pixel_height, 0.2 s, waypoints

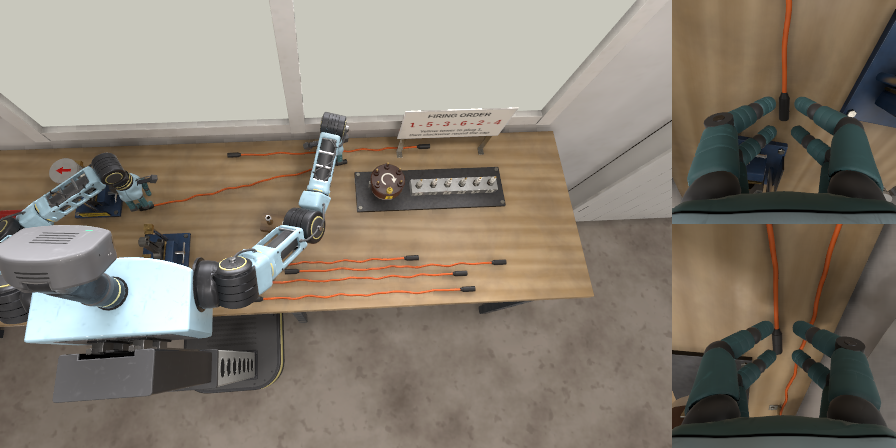R 5 1229 654, -3 99 10, -26 -10 96, 19, tips 19 -18 130, 19 17 130, -19 17 130, -19 -17 130. L -607 1232 488, -1 100 0, 26 0 -97, 18, tips 19 18 130, 19 -16 130, -19 -16 130, -19 16 130. Base. Camera 1306, 2 95 31, 100 -2 0

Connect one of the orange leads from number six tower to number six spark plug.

R331158054500501500504t500497501i500504502m500504502r500496502 L148200052500501499504t500502501i500495501m500495501r500505501
